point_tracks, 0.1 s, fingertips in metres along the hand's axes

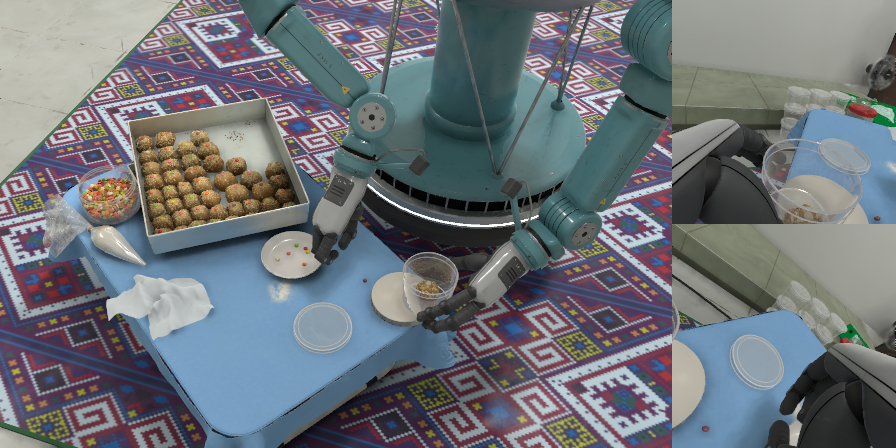R 1 46 1064, -2 69 72, -59 57 -57, 2, tips 18 35 106, 18 59 107, 6 43 74. L 150 101 1035, -76 24 60, 31 -68 66, 92, tips 15 7 124, 21 -100 125, 4 -100 125. Camera 851, 2 -70 -72
0: (337.3, 196.9, 0.978)
1: (340.0, 248.5, 1.070)
2: (331.8, 256.9, 1.058)
3 thumb: (0.018, 0.035, 0.106)
4 index: (0.018, 0.059, 0.107)
5 middle: (0.006, 0.043, 0.074)
10: (506.5, 274.8, 0.963)
11: (441.7, 263.4, 1.072)
12: (425.7, 318.9, 0.998)
13 thumb: (0.015, 0.007, 0.124)
14 index: (0.021, -0.100, 0.125)
15 middle: (0.004, -0.100, 0.125)

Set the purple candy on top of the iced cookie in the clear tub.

0: (337.2, 196.8, 0.978)
1: (340.2, 248.5, 1.070)
2: (331.8, 256.9, 1.058)
3 thumb: (0.018, 0.034, 0.106)
5 middle: (0.006, 0.044, 0.074)
10: (506.4, 274.7, 0.963)
11: (440.9, 265.9, 1.069)
12: (426.5, 315.8, 1.002)
13 thumb: (0.015, 0.001, 0.124)
14 index: (0.021, -0.094, 0.125)
15 middle: (0.004, -0.095, 0.125)
